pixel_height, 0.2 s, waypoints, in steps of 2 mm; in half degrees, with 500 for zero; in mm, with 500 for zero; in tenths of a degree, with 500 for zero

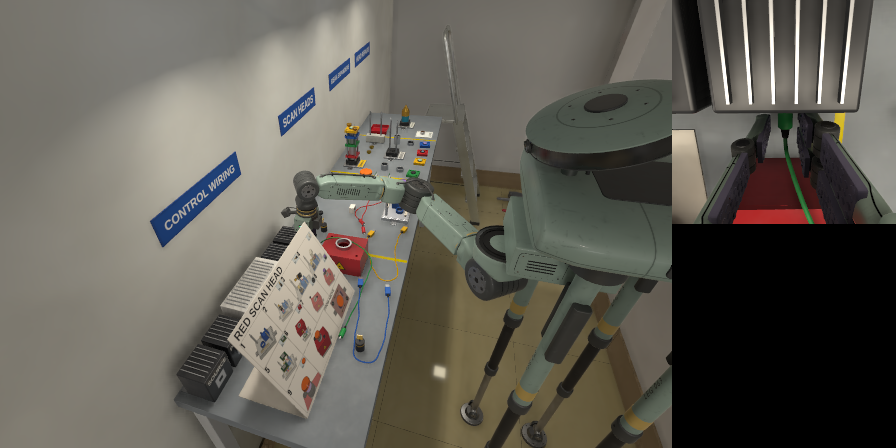R -139 771 892, -9 100 3, 32 0 95, 26. Base. Camera 1672, -3 61 79, 100 5 0

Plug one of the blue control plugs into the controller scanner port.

R308240463500502499514 B500500500
